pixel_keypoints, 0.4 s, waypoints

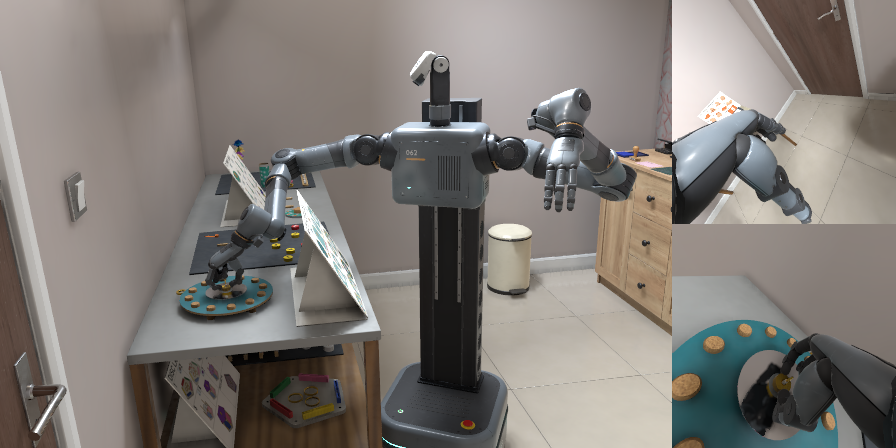R -323 187 1772, 5 95 30, -97 12 -23, 10, tips 16 27 107, 25 64 109, 6 44 65, -13 41 57. L 502 -60 1384, 5 95 30, 39 -30 87, 96, tips 17 13 122, 29 -106 123, 6 -107 125, -18 -107 121. Base. Camera 736, -5 -95 -30

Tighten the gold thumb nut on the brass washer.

R385537500396592503383597497t500497500i500504499m500500501r500500501 L720382500 B500500500
